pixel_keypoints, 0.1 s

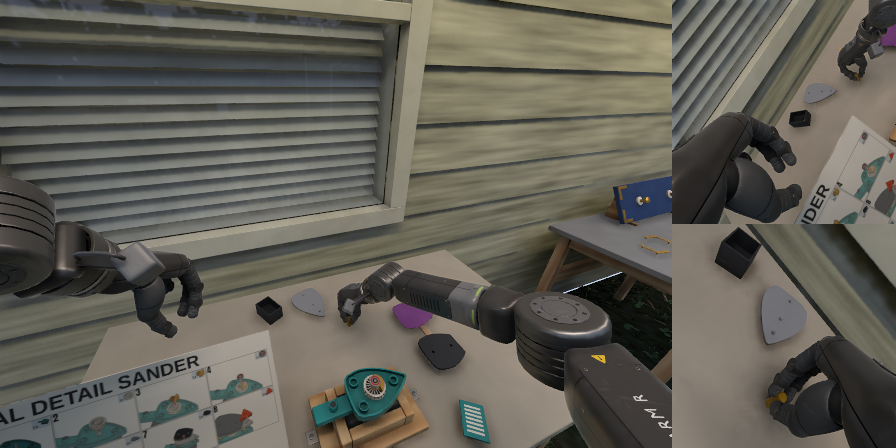R 39 270 742, 0 89 47, -64 -36 68, 2, tips 15 38 124, 24 54 126, 6 56 125, -9 40 59, -21 39 54. L -224 134 370, 0 88 47, -17 46 -87, 19, tips 15 -30 124, 24 -63 125, 7 -64 125, -10 -41 66, -21 -39 60. Base. Camera 614, 0 -89 -46

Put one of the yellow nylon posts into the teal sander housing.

R514584484514636489511632482t501510497i498494498m500496498r500500498l500501499 L315533499332657494353622505t500500500i500499501m500500500r500500500l501500500 B500500500
